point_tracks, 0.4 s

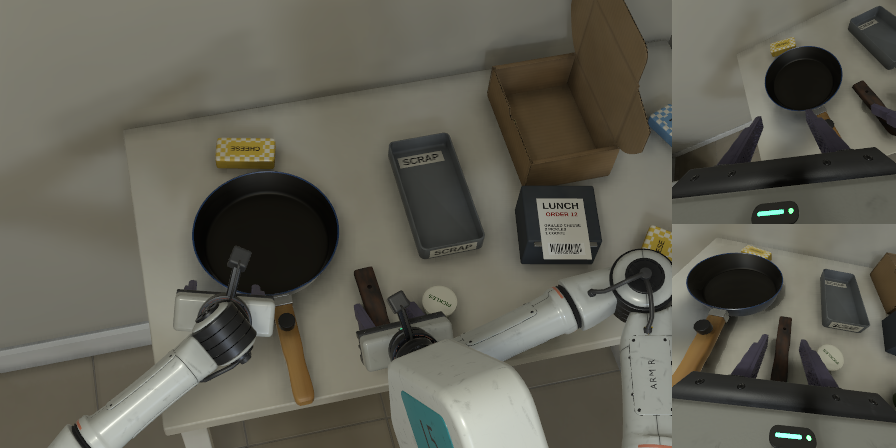R 70 130 1600, -20 -26 95, 97 -22 15, 58. L -163 99 1504, -11 -13 99, 99 8 12, 80. Camera 1481, 1 -53 -85
0: (400.6, 335.0, 1.487)
1: (356.0, 313.0, 1.595)
2: (404.6, 301.5, 1.606)
10: (223.2, 308.5, 1.386)
11: (257.3, 293.6, 1.510)
12: (188.6, 288.5, 1.499)

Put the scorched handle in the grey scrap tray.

0: (392.3, 327.2, 1.533)
1: (349.6, 306.5, 1.641)
2: (396.8, 295.2, 1.653)
10: (223.3, 308.4, 1.386)
11: (257.3, 293.6, 1.511)
12: (188.6, 288.5, 1.499)
